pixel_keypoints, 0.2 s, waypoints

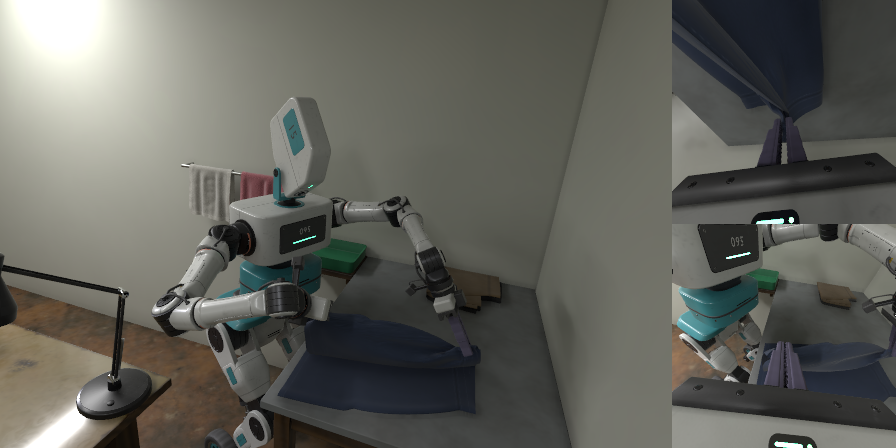R -42 214 1040, 24 25 94, 94 17 -29, 3. L 349 333 1082, 39 92 6, 34 -20 92, 9. Base. Camera 751, 6 -94 -32

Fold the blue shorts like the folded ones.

R460653471470654474481658472 L609638490628697485628703491 B500500500
